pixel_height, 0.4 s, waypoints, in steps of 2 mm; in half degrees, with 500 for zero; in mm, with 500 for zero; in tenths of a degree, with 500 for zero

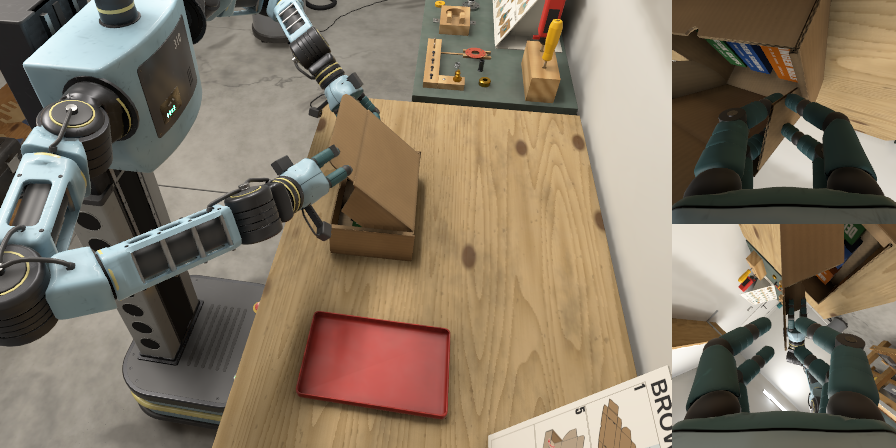R -19 609 704, 48 33 81, -69 71 12, 24, tips 19 -21 131, 19 19 131, -19 20 131, -19 -19 131. L 61 707 925, 57 60 -56, 42 38 83, 0, tips 18 8 131, 19 -7 131, -19 -10 131, -19 4 129. Base. Camera 1675, -1 73 69, 100 2 0

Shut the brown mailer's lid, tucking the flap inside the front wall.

R338162529499498497490t500504499i500494500m500493500r500507500 L370135482500501502501t501487494i500526482m500526485r500490497 B500500500
